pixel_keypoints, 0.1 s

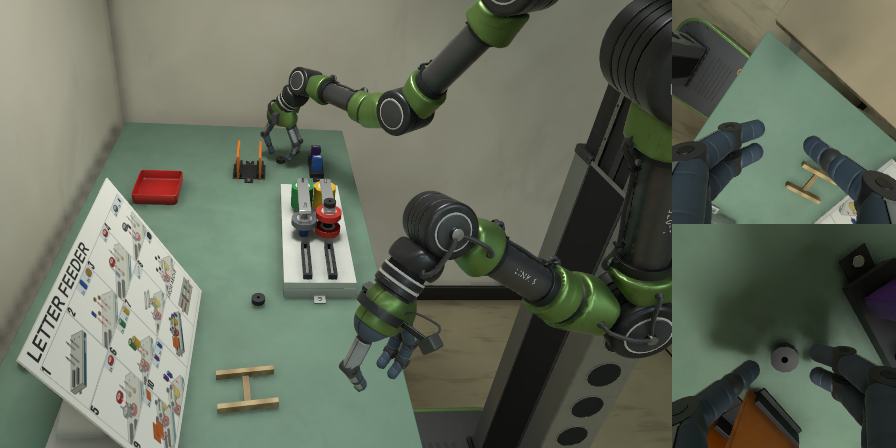R -161 -210 1619, -9 83 55, 91 29 -30, 43, tips 0 -30 146, 12 30 146, -12 30 146. L 54 206 773, -9 83 55, -78 29 -56, 34, tips 0 26 146, 12 -25 146, -12 -25 147. Base. Camera 773, 9 -83 -55

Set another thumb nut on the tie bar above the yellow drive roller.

R446340505436394504452401506t500505500i500496500m500496500 L549623500524731502550708498t500500500i500500500m500500500 B500500500
